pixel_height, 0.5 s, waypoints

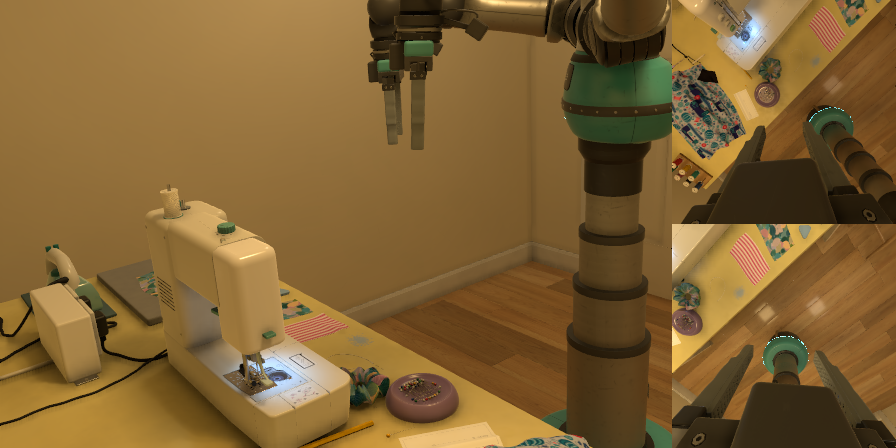R 90 244 1310, 0 100 0, 19 0 98, 80. L 102 199 1015, -7 100 -2, 12 3 99, 49. Camera 590, -3 30 95, 100 9 0

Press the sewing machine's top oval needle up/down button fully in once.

R394132345 L378182333494475530451
